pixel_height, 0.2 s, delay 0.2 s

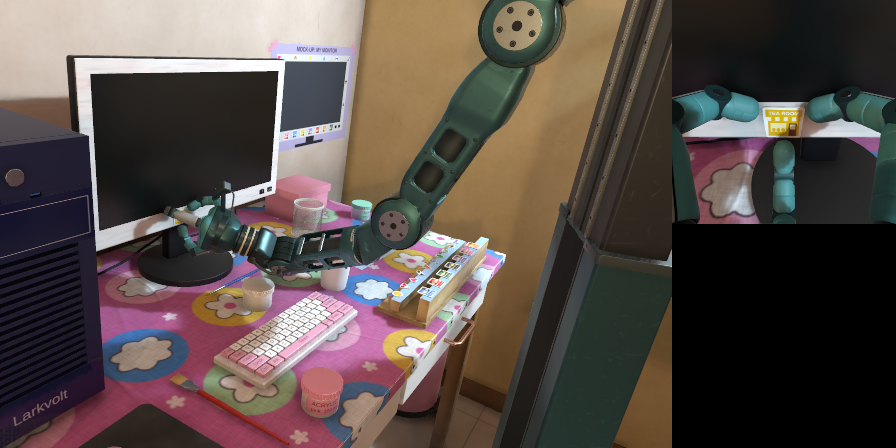R -280 400 989, -85 0 53, 46 50 73, 41, tips 0 -30 137, 25 14 137, -24 14 137. Base. Camera 548, 4 36 93, 99 -11 0

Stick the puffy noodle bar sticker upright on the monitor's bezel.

R205200183487497501501t500500499i501501499m499501500 B500500500
